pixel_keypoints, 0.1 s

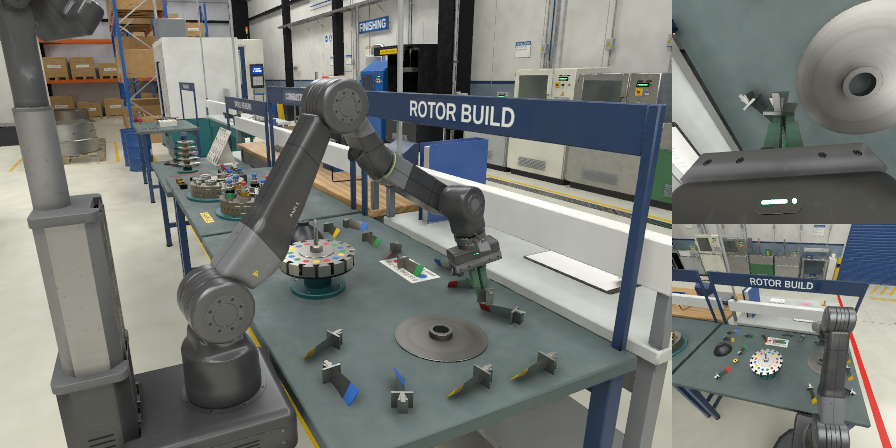R 343 156 1159, 28 91 32, -95 32 -8, 5. Base. Camera 593, -3 -96 -29

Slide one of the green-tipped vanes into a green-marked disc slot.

R610510538624577528616580532 B500500500
